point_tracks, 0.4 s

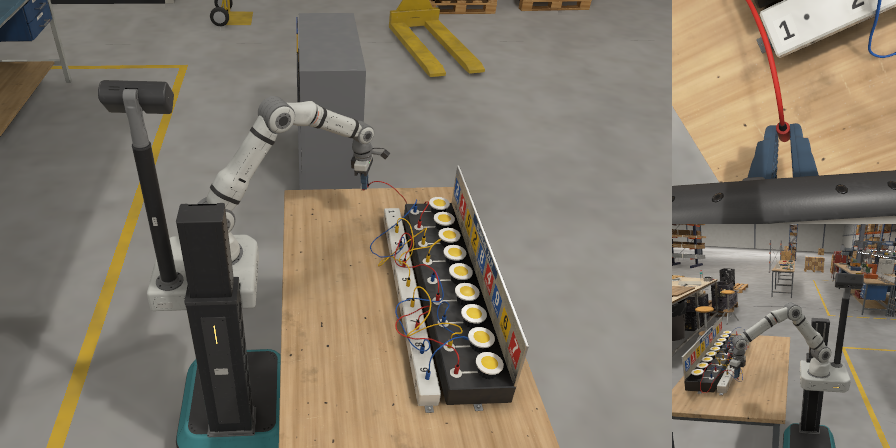R 110 -149 2351, 8 80 59, -26 59 -76, 12. Base. Camera 1480, 1 -79 -62
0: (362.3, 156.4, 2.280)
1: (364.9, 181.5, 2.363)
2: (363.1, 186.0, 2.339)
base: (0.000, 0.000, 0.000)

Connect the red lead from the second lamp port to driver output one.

0: (364.3, 167.3, 2.264)
1: (380.9, 190.4, 2.324)
2: (380.2, 193.4, 2.308)
